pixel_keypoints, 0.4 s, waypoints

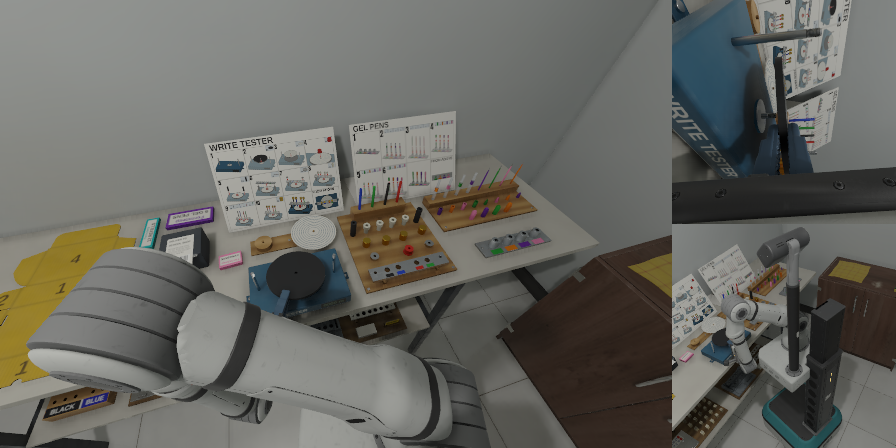R -128 185 656, 15 -66 74, 2 -75 -67, 8. Base. Camera 1544, 0 -68 -74

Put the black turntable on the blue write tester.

R434680513450612504448606511 B500500500
